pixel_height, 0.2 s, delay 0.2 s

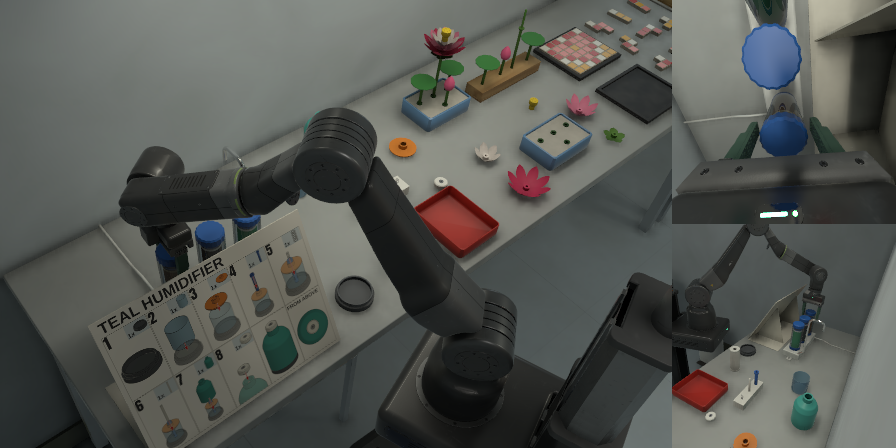R -248 1090 852, 0 100 0, 60 0 -80, 73. Base. Camera 1251, 4 75 66, 100 -6 0

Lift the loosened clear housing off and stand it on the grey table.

R171257162500596500500
